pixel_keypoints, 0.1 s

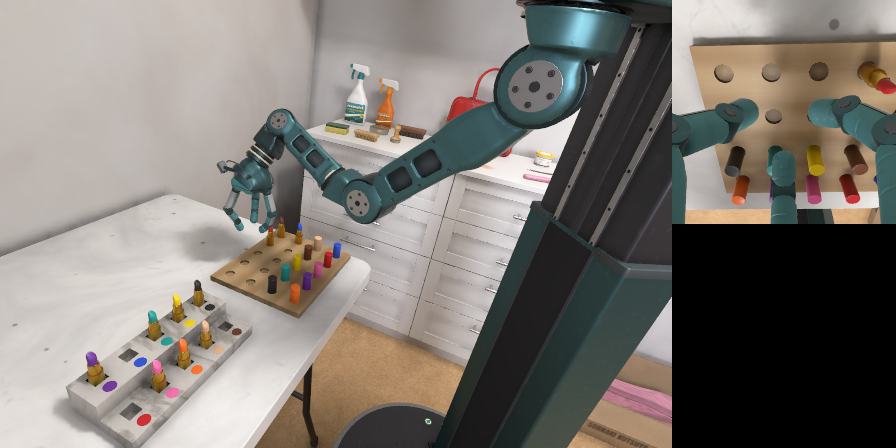R -204 -2 882, -13 88 45, 83 -16 54, 42, tips 0 -29 153, 25 14 153, -26 15 153. Base. Camera 551, 12 -88 -46

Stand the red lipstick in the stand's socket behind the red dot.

R428422554414491549439485552t500500500i499500500m500500500 B500500500
